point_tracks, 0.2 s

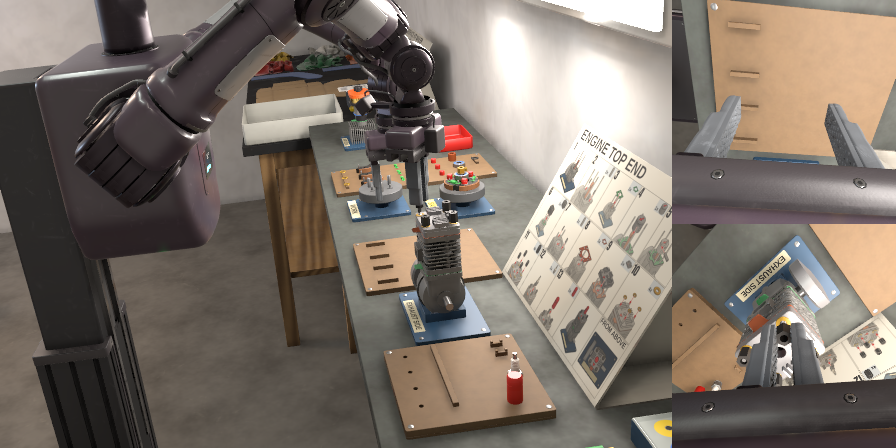R 133 -46 1220, 11 92 37, 50 -37 78, 11. L 122 -63 1456, 11 92 37, 99 -13 4, 69. Base. Camera 630, -11 -92 -38
0: (412.4, 121.4, 1.175)
1: (413.7, 197.6, 1.208)
2: (421.8, 190.9, 1.232)
10: (393.9, 129.4, 1.411)
11: (421.8, 187.1, 1.458)
12: (375.7, 193.2, 1.454)
base: (0.000, 0.000, 0.000)

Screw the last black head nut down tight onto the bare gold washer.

0: (412.5, 122.2, 1.175)
1: (415.3, 197.1, 1.212)
2: (420.5, 192.7, 1.228)
10: (393.8, 129.5, 1.411)
11: (421.8, 187.1, 1.458)
12: (375.7, 193.2, 1.454)
